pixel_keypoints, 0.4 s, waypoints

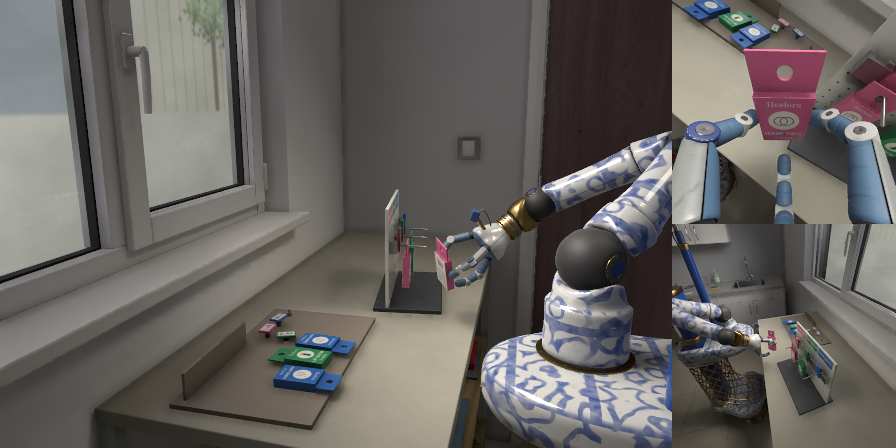R 270 108 1270, -78 62 8, 4 -7 100, 64, tips 0 -38 147, 32 19 147, -39 23 146. Base. Camera 1351, -2 -98 -21

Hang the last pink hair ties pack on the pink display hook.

R663533539618568555619569540t500507499i492490497m500500501 B501500500
